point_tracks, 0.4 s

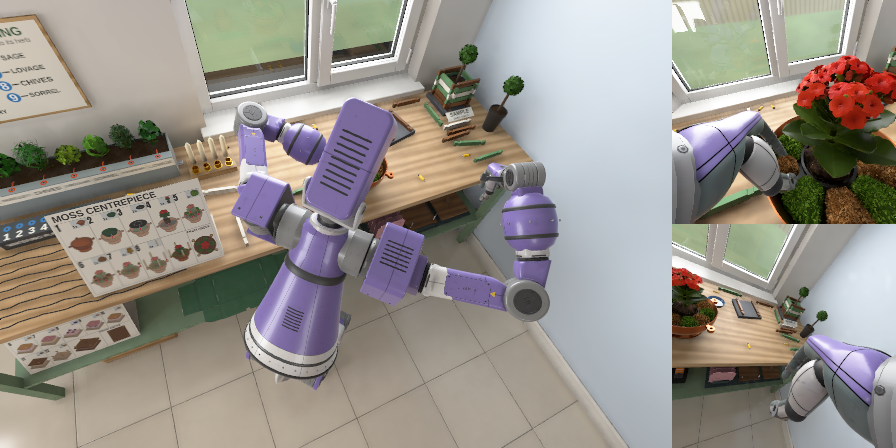R 444 -100 1049, -8 53 85, 24 -81 53, 22, tips 15 21 124, 15 73 125, 6 43 74, -10 40 66. L 28 -227 1352, 31 35 88, 40 79 -46, 14, tips 15 -25 124, 15 -65 125, 7 -45 64, -10 -43 57. Base. Camera 1947, 9 -53 -84
0: (501.4, 163.4, 0.947)
1: (481.8, 195.4, 1.038)
2: (482.0, 184.8, 1.060)
3: (0.015, 0.021, 0.124)
4: (0.015, 0.073, 0.125)
5: (0.006, 0.043, 0.074)
6: (-0.010, 0.040, 0.066)
10: (332.3, 148.1, 1.246)
11: (344.0, 167.9, 1.344)
12: (340.4, 161.7, 1.360)
13: (0.015, -0.025, 0.124)
14: (0.015, -0.065, 0.125)
15: (0.007, -0.045, 0.064)
16: (-0.010, -0.043, 0.057)
base: (0.000, 0.000, 0.000)

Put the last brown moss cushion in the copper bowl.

0: (501.3, 163.5, 0.947)
1: (481.8, 195.4, 1.038)
2: (481.9, 184.9, 1.060)
4: (0.015, 0.072, 0.125)
5: (0.006, 0.044, 0.074)
6: (-0.010, 0.040, 0.065)
10: (331.8, 148.5, 1.248)
11: (342.8, 167.0, 1.349)
12: (340.7, 163.3, 1.358)
13: (0.015, -0.032, 0.123)
14: (0.016, -0.059, 0.124)
16: (-0.010, -0.042, 0.058)
